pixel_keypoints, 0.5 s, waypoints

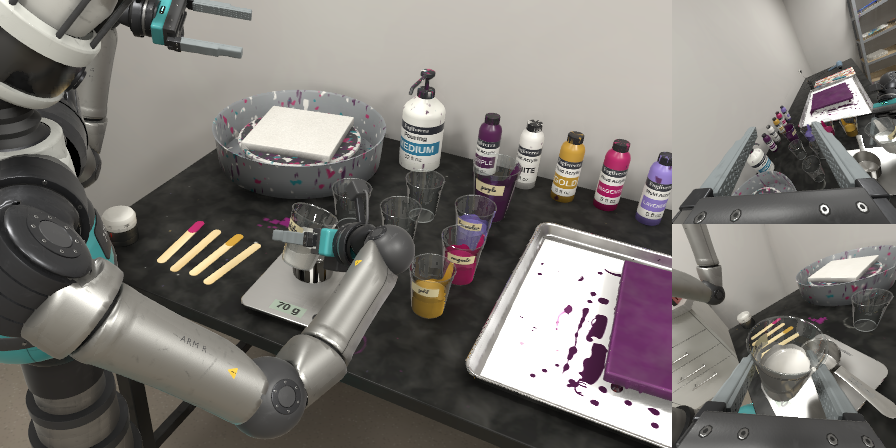R -59 22 1131, -57 -6 82, 81 10 58, 64. L -160 -318 1163, 99 16 5, -11 84 -54, 80. Camera 783, 2 -83 -56

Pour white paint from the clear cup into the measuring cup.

R485511539419498529456519529
